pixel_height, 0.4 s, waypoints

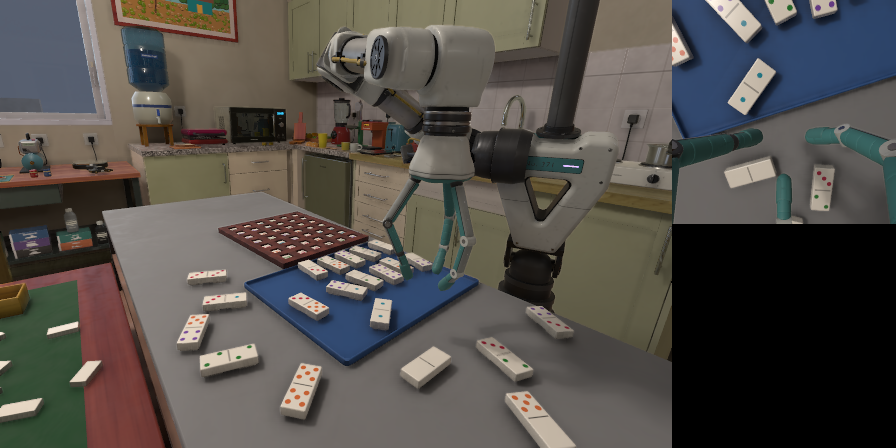R 145 224 467, 0 100 0, 99 0 -11, 48, tips 0 -30 200, 26 15 200, -26 15 200. Base. Camera 330, 1 30 95, 100 -2 0

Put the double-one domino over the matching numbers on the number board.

R391289061500510501499t500499500i500499500m500500500 B500500500
